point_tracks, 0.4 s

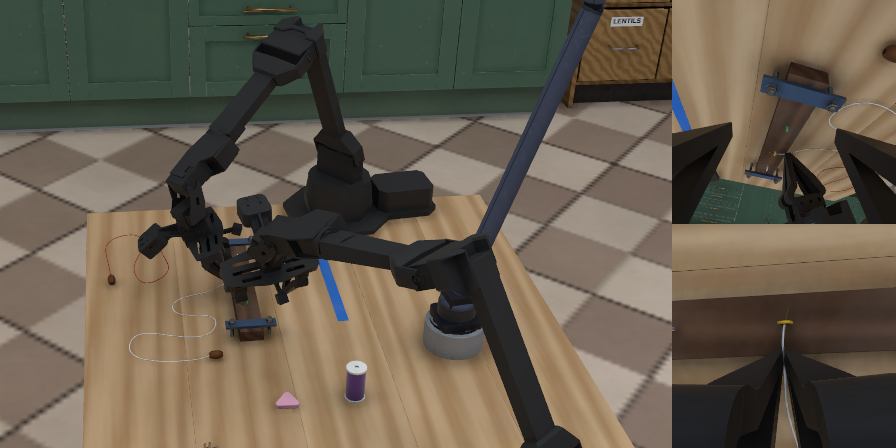R -192 93 1955, 29 78 55, 19 52 -83, 1. L -117 111 1797, -17 47 87, -93 22 -30, 66. Camera 1888, 5 -87 -49
0: (200.7, 222.3, 1.888)
1: (224.3, 272.7, 1.963)
2: (225.6, 279.5, 1.946)
10: (271.2, 258.9, 1.693)
11: (236.7, 298.7, 1.784)
12: (287.4, 285.7, 1.810)

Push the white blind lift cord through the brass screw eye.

0: (209.3, 221.6, 1.888)
1: (231.9, 272.3, 1.963)
2: (233.5, 278.6, 1.946)
